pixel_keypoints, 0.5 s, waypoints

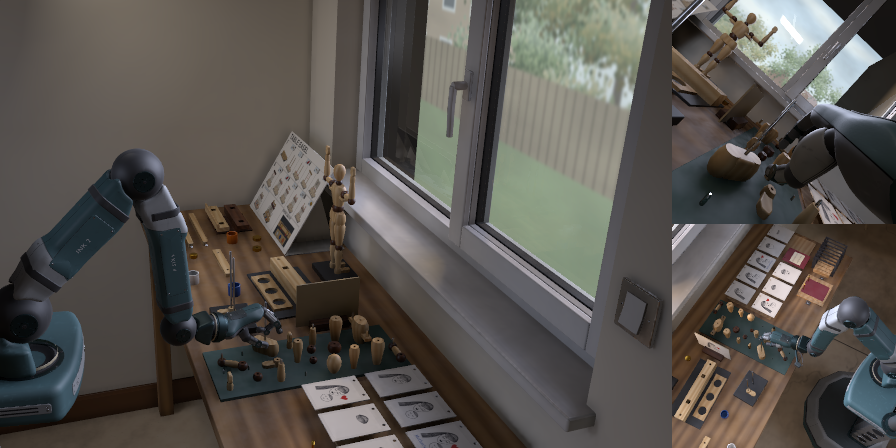R -150 259 1784, 54 61 58, 70 -71 10, 16, tips 15 25 124, 15 69 126, 6 43 74. Base. Camera 1004, 4 -92 -39

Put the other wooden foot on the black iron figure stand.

R403644507428695506441674507t500500500i500500500m500500500
